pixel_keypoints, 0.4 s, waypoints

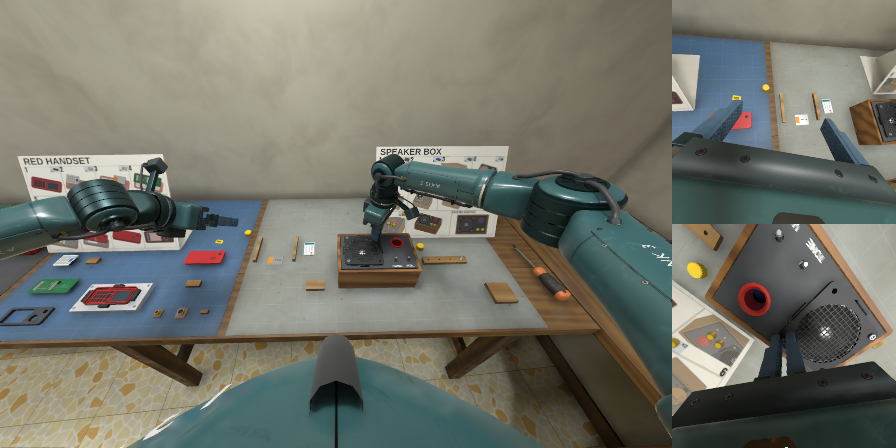R 117 32 650, -1 73 68, -55 56 -62, 8. L -296 -14 531, 19 6 98, 97 15 -20, 110. Base. Head 0 43. Camera 569, 0 -73 -68

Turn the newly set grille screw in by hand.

R545464497542508505536521491 L327482499 B500500500
